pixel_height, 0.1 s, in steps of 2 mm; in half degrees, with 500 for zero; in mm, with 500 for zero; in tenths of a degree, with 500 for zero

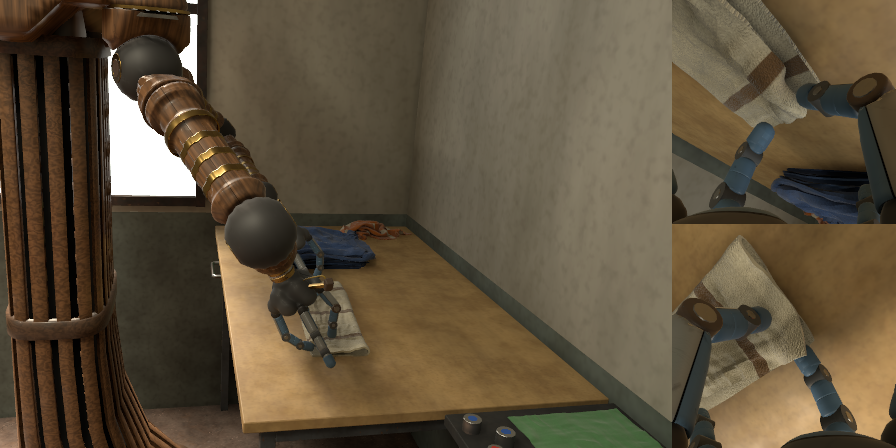R 3 642 1347, 48 87 12, -84 50 -21, 36, tips 0 -29 180, 141 0 162, 0 27 180, -141 0 162. L -41 642 1745, 48 87 12, -84 50 -21, 37, tips 0 29 178, 138 0 164, 0 -27 178, -140 0 162. Base. Camera 1484, 2 26 97, 100 -7 0

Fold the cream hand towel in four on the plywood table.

R317336422500500500505t500499500i505500496m500504499r495500496 L305276422500500500504t500501500i507500494m501497500r495500496 B500500500
